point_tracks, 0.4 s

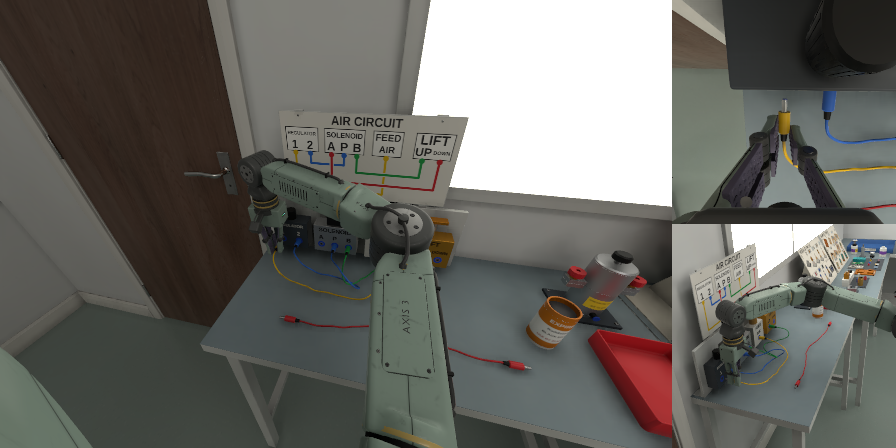R -176 65 712, 1 79 61, 98 12 -17, 12. Base. Camera 517, 0 -83 -55
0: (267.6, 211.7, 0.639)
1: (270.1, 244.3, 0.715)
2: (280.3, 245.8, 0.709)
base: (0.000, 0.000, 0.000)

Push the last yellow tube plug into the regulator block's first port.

0: (268.0, 211.2, 0.641)
1: (272.3, 243.9, 0.717)
2: (278.7, 244.8, 0.713)
